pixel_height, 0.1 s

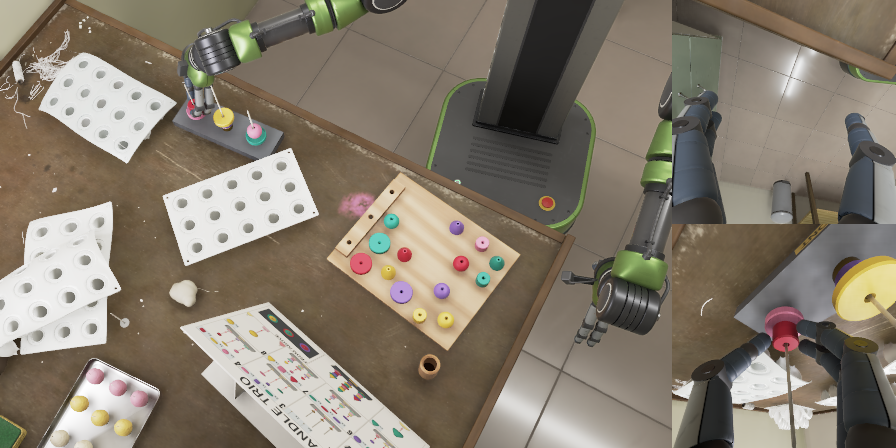R -392 1292 830, -30 94 -18, 46 -2 -89, 27, tips 0 -23 146, 12 21 146, -12 22 147. L 413 1263 344, 0 100 0, 28 0 96, 126, tips 0 75 145, 12 -74 147, -12 -74 147. Camera 1357, -5 92 38, 100 6 0

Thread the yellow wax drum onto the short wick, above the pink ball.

R194101065500500500503t500498500i500502500m500500500 L591301094500500500500
